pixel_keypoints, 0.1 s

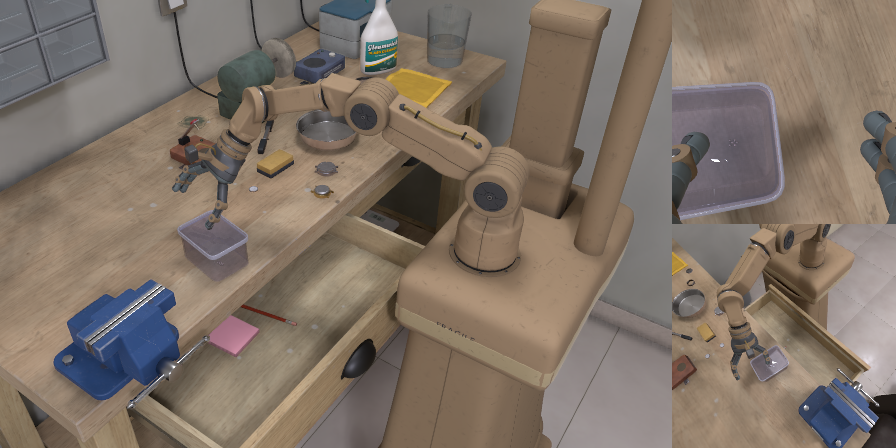R -260 -37 1242, -56 76 33, -61 -65 45, 91, tips 0 -52 122, 10 52 123, -10 53 123. Camera 1007, -1 -78 -63

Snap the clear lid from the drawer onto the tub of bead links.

R398389473379495474349440472t500502500i500495500m500496500
